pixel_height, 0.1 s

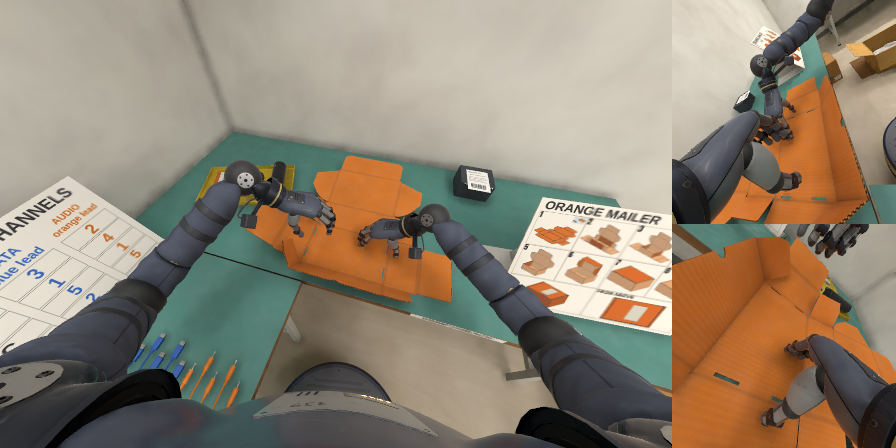R 136 616 387, -2 100 2, -92 -3 39, 96, tips 15 -10 123, 21 104 125, 4 107 126, -12 107 122, -28 104 102. L -57 481 357, 17 99 0, -98 17 -5, 59, tips 15 -10 124, 21 -84 125, 4 -84 126, -12 -84 122, -28 -86 109. Base. Head 5 52. Camera 631, 0 78 62, 100 0 0

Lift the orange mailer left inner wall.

R376249007499500500500t500503501i501502499m500502500r500500500l500500500 L322225132500500513501t500500500i500500500m500500500r500501500l500500500
